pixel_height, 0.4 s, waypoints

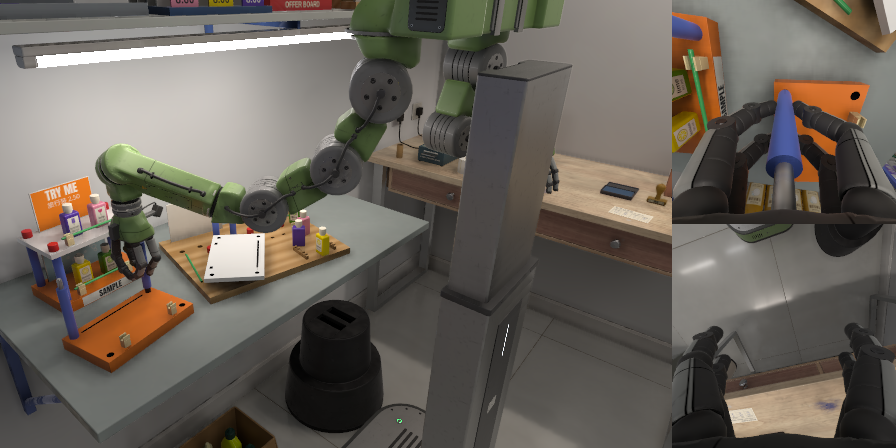R 642 551 1479, 0 100 0, -60 0 80, 126, tips 18 -74 147, 18 74 147, -18 74 147, -18 -74 147. L -435 590 948, -1 100 0, 88 0 -47, 12, tips 19 14 146, 18 -14 146, -18 -5 143, -18 5 143. Base. Camera 677, 1 44 90, 100 -2 0

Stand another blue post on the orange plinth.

R531180127m500500500r500500500 L139273082500500499488t500483492i500527486m500517491r500483491 B500500500
